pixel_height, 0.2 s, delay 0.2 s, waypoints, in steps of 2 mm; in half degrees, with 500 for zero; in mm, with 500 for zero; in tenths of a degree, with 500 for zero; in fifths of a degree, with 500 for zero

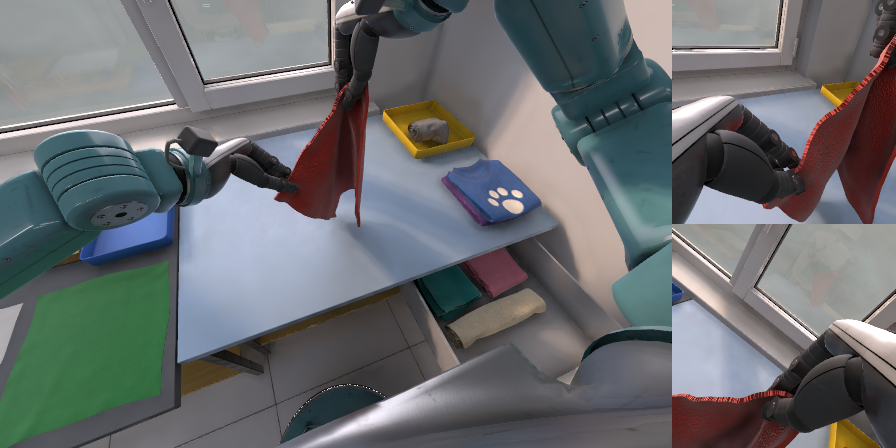R 14 177 355, -19 98 7, -41 -14 90, 0, tips 15 36 125, 19 49 125, 4 47 125. L -78 282 285, 73 67 11, 20 -6 -98, 0, tips 15 -38 125, 24 -51 126, 4 -50 125. Base. Head -20 54. Camera 1205, 0 81 58, 100 0 0

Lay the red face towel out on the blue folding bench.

R344111506500500501500t502520493i500487494m500495498 L264179471500496532500t502480492i496513495m501506497 B500500500 E503498
